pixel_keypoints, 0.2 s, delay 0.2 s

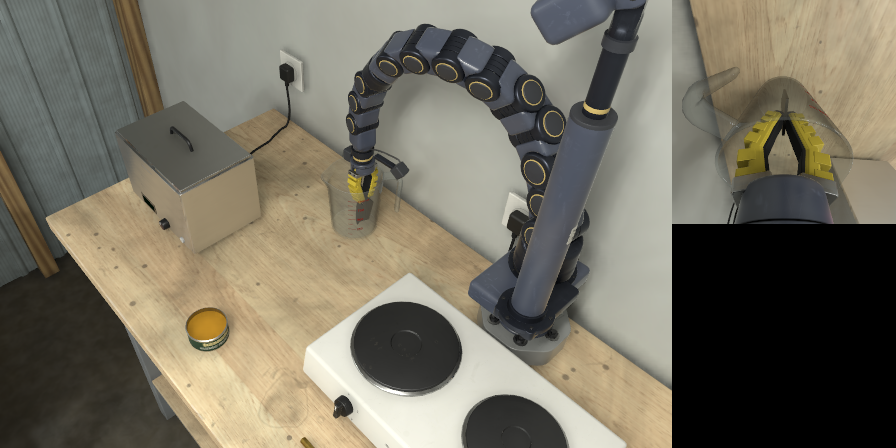R 57 -66 1287, 4 75 66, -74 47 -49, 0. Camera 1872, -1 -71 -71

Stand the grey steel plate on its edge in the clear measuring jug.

R525382502531448504520459498
